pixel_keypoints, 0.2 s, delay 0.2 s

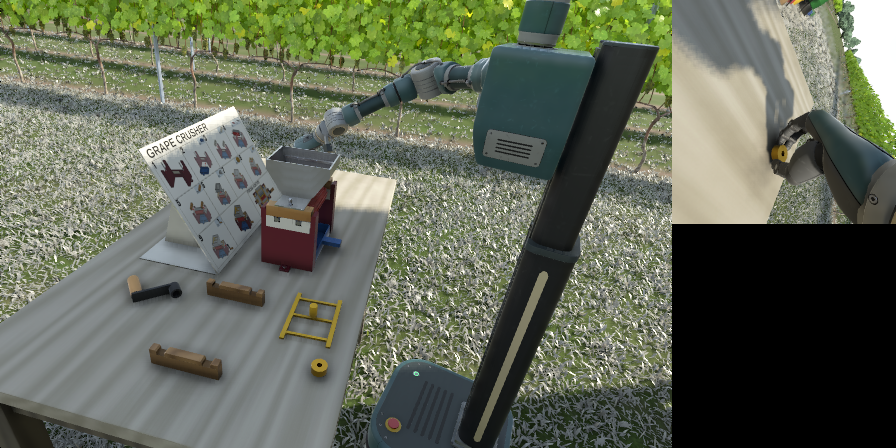R -116 -214 1462, -6 60 79, -100 -8 -1, 20, tips 15 29 124, 23 64 125, 7 64 126, -10 40 63, -21 39 57. Base. Camera 1325, 8 -87 -48

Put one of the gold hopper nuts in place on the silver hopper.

R467373499471411499464411499t500509498i500496499m499494498r500500496l500500497 B500500500
